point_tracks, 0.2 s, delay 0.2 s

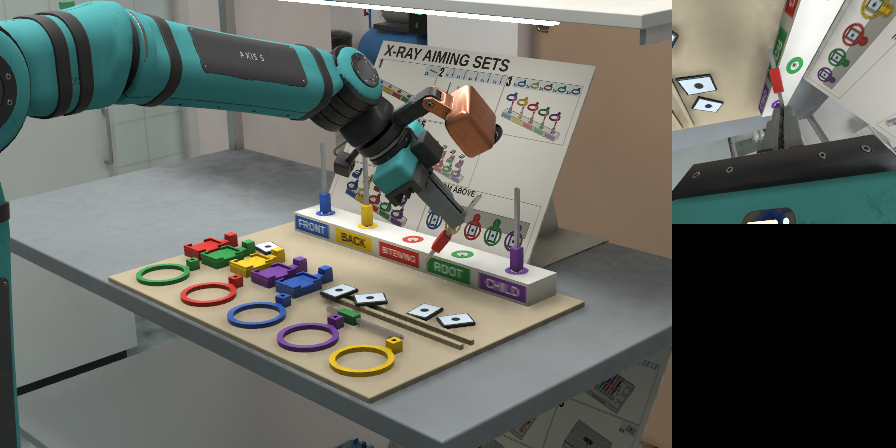R 151 -12 1434, 66 69 30, 24 -58 78, 4. Camera 545, -4 -95 -31
0: (392.6, 147.5, 1.398)
1: (451.5, 219.1, 1.425)
2: (454.5, 208.6, 1.443)

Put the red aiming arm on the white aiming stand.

0: (367.7, 153.1, 1.404)
1: (442.6, 201.1, 1.442)
2: (440.2, 192.6, 1.459)
